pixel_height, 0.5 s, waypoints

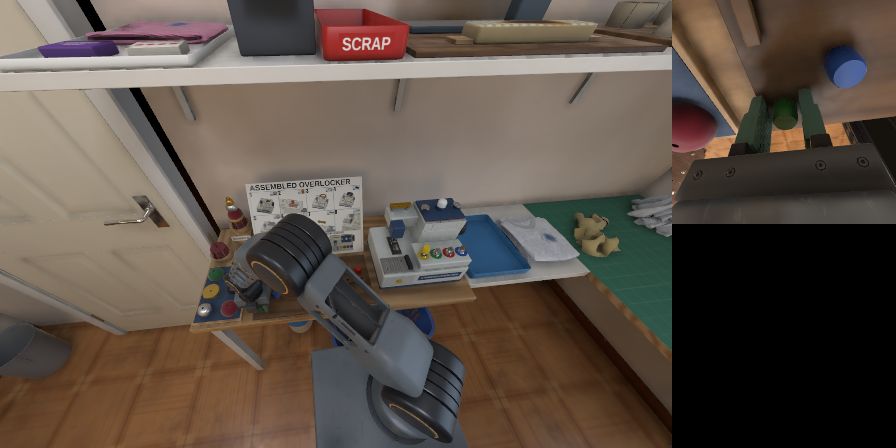R -251 726 310, 0 100 0, 99 0 11, 31. Base. Camera 749, 0 73 68, 100 0 0

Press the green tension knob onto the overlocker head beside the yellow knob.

R259303033500500500469 B500500500
